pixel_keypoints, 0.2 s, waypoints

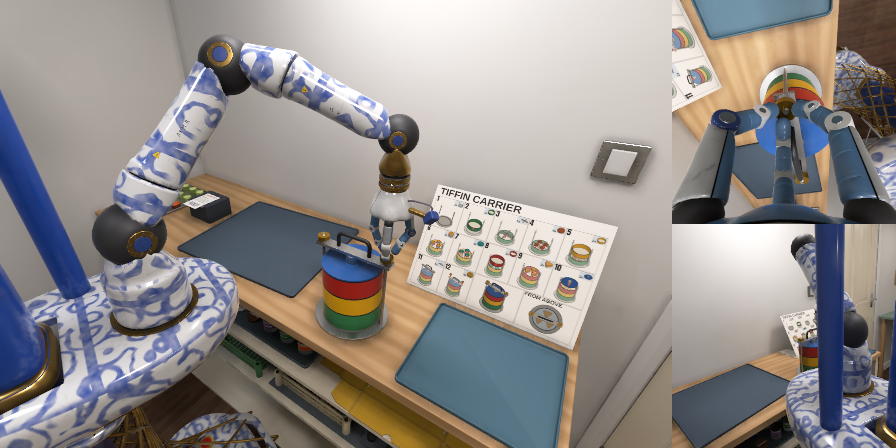R 114 57 738, 0 87 50, -97 13 -21, 13, tips 0 -15 146, 14 10 149, -9 4 145. Base. Camera 648, 0 -87 -50

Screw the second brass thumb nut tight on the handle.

R555464499558534506544542492t500500500i503502501m497503501 B500500500
